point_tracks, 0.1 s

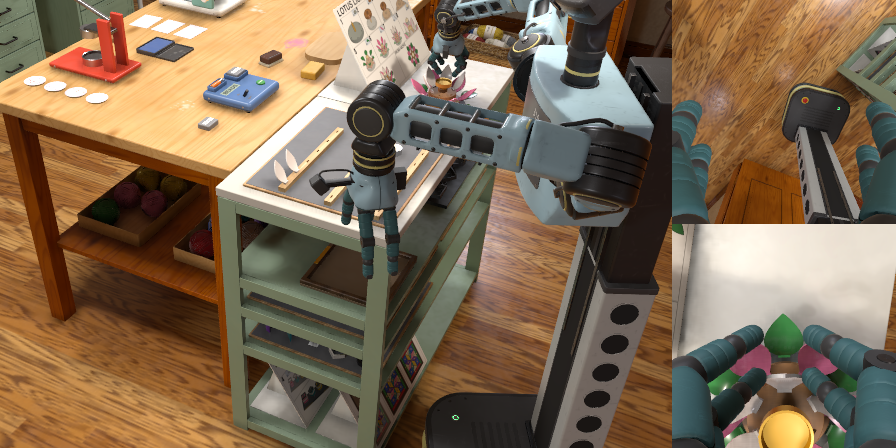R 318 -445 2259, 10 50 86, 96 19 -22, 27, tips 19 -22 131, 19 21 131, -19 22 131, -19 -22 131. L 49 26 1205, -3 81 59, -23 -58 78, 112, tips 19 66 131, 19 -66 131, -19 -66 131, -19 66 131. Base. Camera 1918, 3 -81 -59
0: (448.2, 36.1, 2.156)
1: (439.1, 64.7, 2.265)
2: (455.5, 67.2, 2.254)
3: (0.019, -0.022, 0.131)
4: (0.019, 0.021, 0.131)
5: (-0.019, 0.022, 0.131)
6: (-0.019, -0.022, 0.131)
10: (372.1, 172.9, 1.134)
11: (356.6, 215.0, 1.257)
12: (379.7, 267.1, 1.154)
13: (0.019, 0.066, 0.131)
14: (0.019, -0.066, 0.131)
15: (-0.019, -0.066, 0.131)
16: (-0.019, 0.066, 0.131)
base: (0.000, 0.000, 0.000)

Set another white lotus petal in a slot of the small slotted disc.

0: (448.1, 36.7, 2.157)
1: (438.1, 65.1, 2.266)
2: (456.3, 67.8, 2.255)
3: (0.019, -0.026, 0.131)
4: (0.019, 0.026, 0.131)
5: (-0.019, 0.022, 0.130)
6: (-0.019, -0.023, 0.130)
10: (372.1, 173.0, 1.134)
11: (356.6, 215.1, 1.257)
12: (379.8, 267.2, 1.154)
